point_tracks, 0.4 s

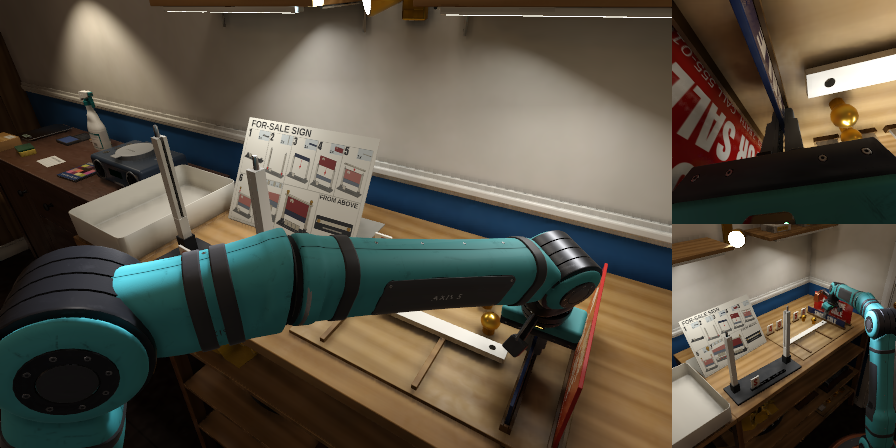R 343 210 701, 22 66 71, -82 -27 51, 4. Base. Camera 600, -4 -85 -52
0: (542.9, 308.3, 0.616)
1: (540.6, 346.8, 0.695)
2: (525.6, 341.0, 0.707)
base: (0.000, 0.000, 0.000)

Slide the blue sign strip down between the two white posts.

0: (546.3, 291.5, 0.599)
1: (542.2, 332.4, 0.680)
2: (529.5, 327.7, 0.690)
